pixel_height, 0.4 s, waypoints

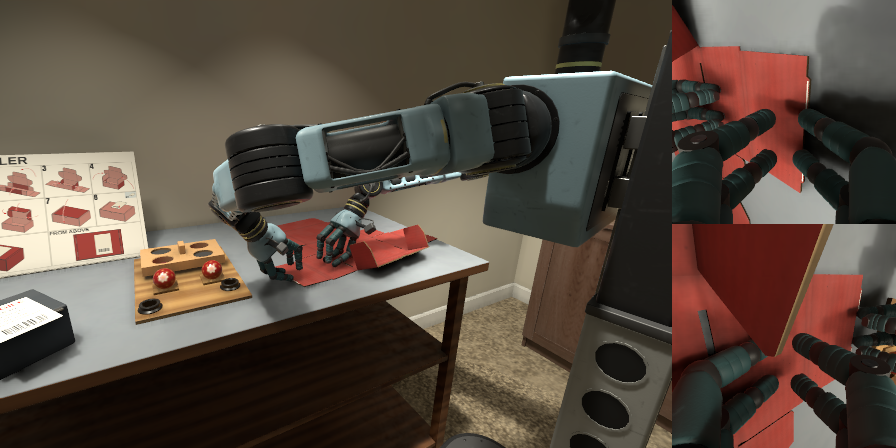R -12 363 840, -47 79 -40, -60 -62 -52, 10, tips 19 -12 130, 19 14 131, -19 13 131, -19 -12 130. L -102 355 760, 46 80 40, -60 61 -52, 16, tips 19 18 132, 19 -14 131, -19 -14 131, -19 15 132. Base. Camera 385, 1 30 95, 100 -2 0

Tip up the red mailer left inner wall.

R327258019500500500506t500494502i500499500m500500500r500494502 L292255057497500504484t500491497i500500500m500500500r500498499 B500500500
